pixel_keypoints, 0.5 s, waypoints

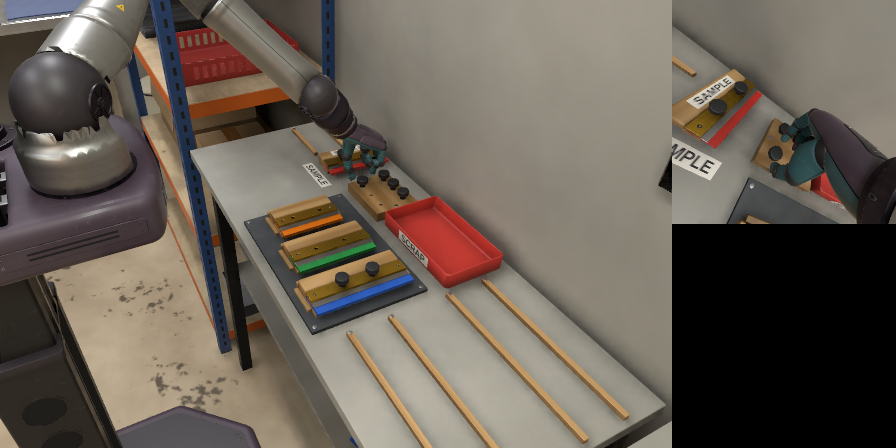R 58 -115 1203, 0 79 61, 89 -28 36, 22, tips 15 21 125, 15 73 125, 6 44 74, -10 41 66, -21 39 60. Base. Camera 1552, 0 -79 -61

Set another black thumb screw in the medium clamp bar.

R528352505517430504536422506t499499500i500499500m500500500r500500500l499500500
